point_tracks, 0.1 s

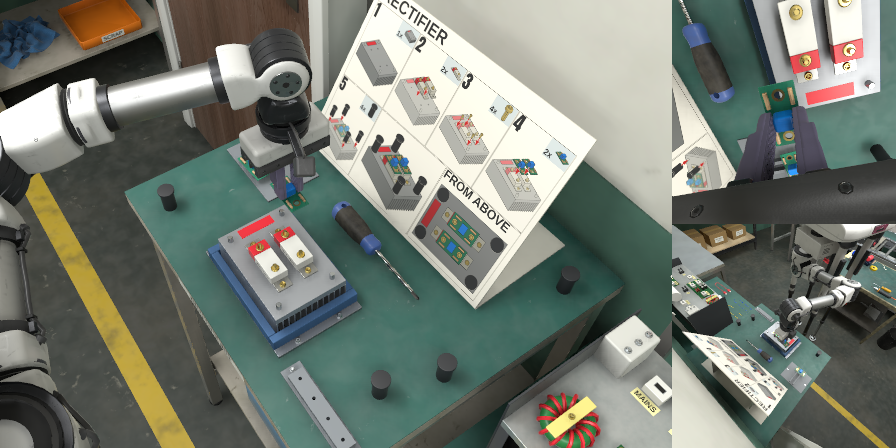R -67 -54 1006, -1 59 81, -84 43 -33, 17. Base. Camera 906, 0 -60 -80
0: (283.5, 125.7, 0.909)
1: (298.7, 179.4, 1.012)
2: (276.4, 190.1, 1.000)
base: (0.000, 0.000, 0.000)

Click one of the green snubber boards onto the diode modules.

0: (285.5, 154.1, 0.889)
1: (298.5, 208.2, 0.989)
2: (280.7, 217.2, 0.979)
